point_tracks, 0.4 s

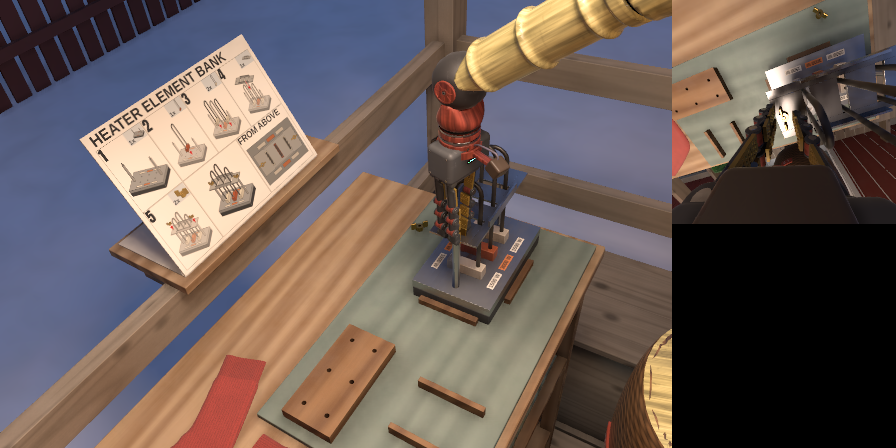R 209 1 1057, 11 74 66, 78 -48 41, 27. Camera 936, -12 -74 -66
0: (457.4, 167.9, 0.978)
1: (446.4, 230.2, 1.048)
2: (465.4, 217.2, 1.067)

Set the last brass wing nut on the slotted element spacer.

0: (439.7, 151.2, 0.965)
1: (424.7, 213.1, 1.039)
2: (442.5, 199.6, 1.061)
